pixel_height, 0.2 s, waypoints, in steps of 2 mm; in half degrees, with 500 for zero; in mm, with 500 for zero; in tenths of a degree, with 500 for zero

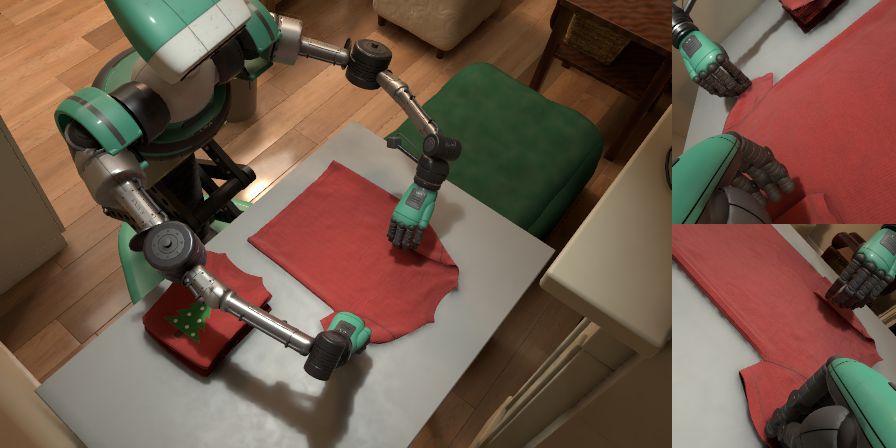R 66 1155 488, 1 100 1, 44 -1 90, 0, tips 14 54 121, 22 48 125, 3 48 126, -13 47 122, -28 49 109. L 206 1134 748, 3 100 -3, 53 1 85, 28, tips 15 -26 124, 21 -68 125, 4 -68 125, -12 -68 122, -28 -70 109. Base. Camera 1952, 4 83 56, 100 -5 0

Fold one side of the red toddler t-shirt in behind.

R338344397500500500501t506524485i497481491m502490494r500500500l501500500 L400234406500500500501t500501500m500500500r500500500l500500500
